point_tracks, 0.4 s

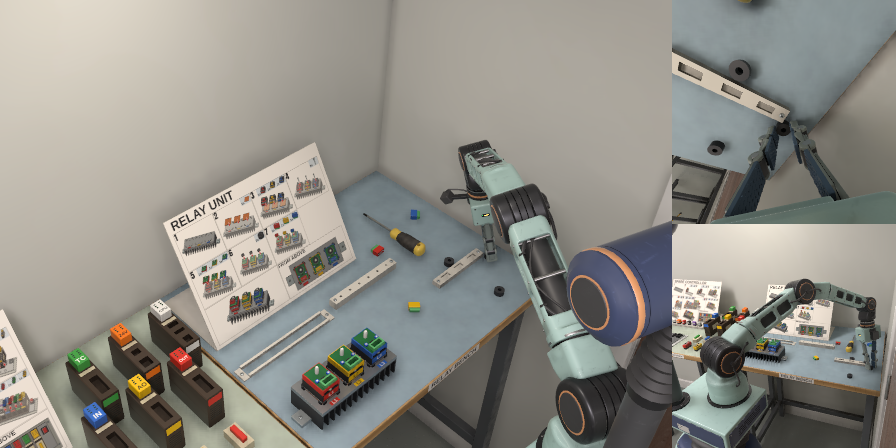R 370 61 2025, 23 74 64, 0 -65 76, 22. Base. Camera 1382, 4 -76 -65
0: (483.5, 211.1, 1.948)
1: (490.5, 254.4, 2.009)
2: (488.0, 242.4, 2.041)
base: (0.000, 0.000, 0.000)

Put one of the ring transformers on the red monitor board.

0: (479.4, 206.9, 1.920)
1: (486.2, 250.8, 1.981)
2: (484.5, 239.7, 2.010)
